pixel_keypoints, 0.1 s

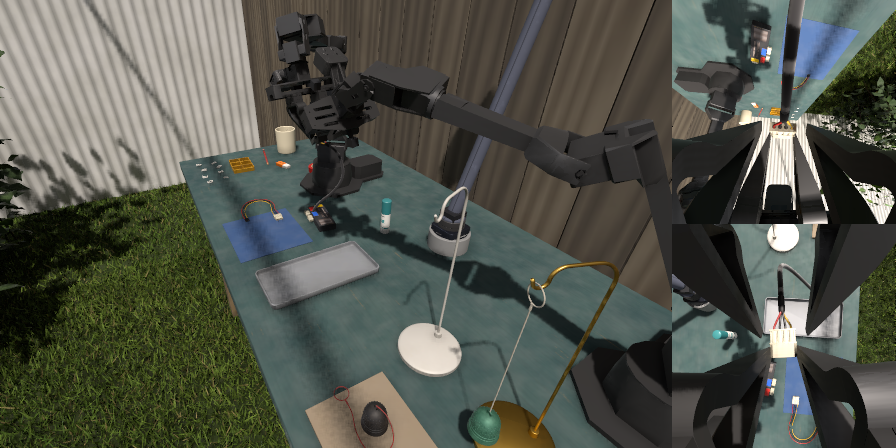R -45 -190 734, 21 93 29, -82 33 -47, 23. L -29 -176 713, -44 21 88, -82 31 -48, 40. Camera 526, -1 -85 -53

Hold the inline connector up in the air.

R464272500485360498470366502 L512325501472373500497365501
